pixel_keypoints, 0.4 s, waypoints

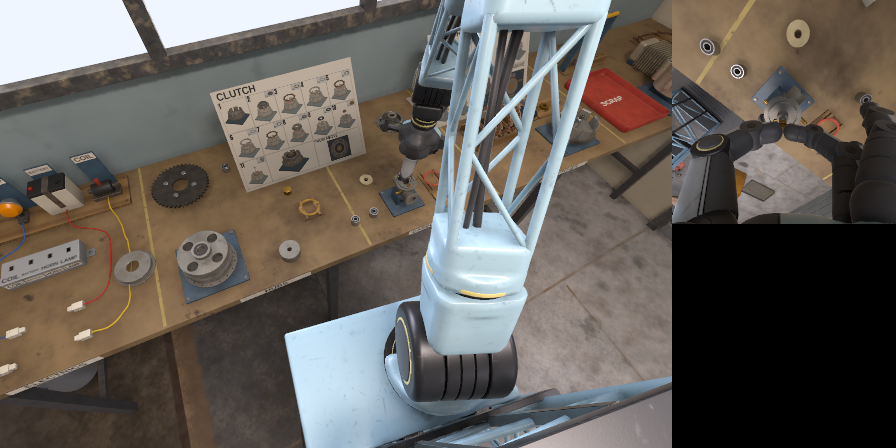R 204 -146 928, 0 53 85, 41 -77 48, 1, tips 0 -14 158, 30 105 171, 0 10 160, -30 106 171. Camera 835, 0 -53 -85

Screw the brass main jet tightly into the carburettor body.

R581375500570423504573421496t500512492i500498501m500481488r500496502
